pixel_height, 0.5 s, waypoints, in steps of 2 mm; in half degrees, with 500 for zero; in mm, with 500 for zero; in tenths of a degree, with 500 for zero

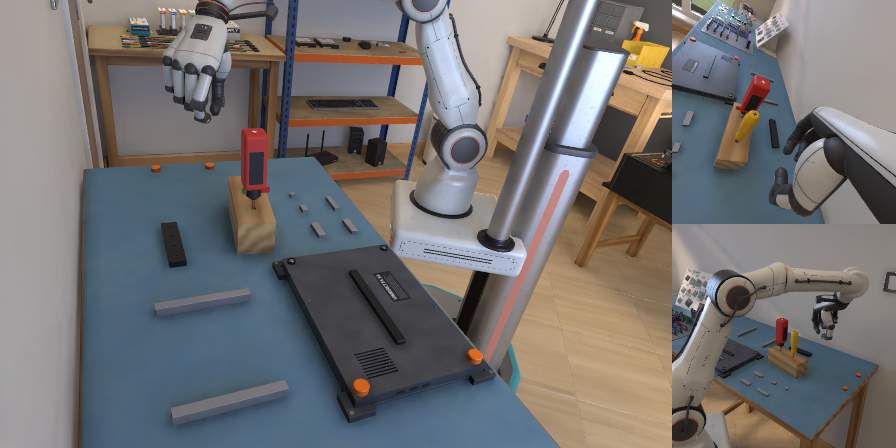R -214 362 940, 1 100 -1, -14 -1 -99, 14, tips 24 41 155, 25 91 157, 9 61 105, -14 57 94, -30 55 85. Base. Camera 1345, 7 52 85, 99 -13 0

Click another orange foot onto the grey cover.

R160145435501509501501t500500500i500499500m500501500r500501499l500500500 B500500500
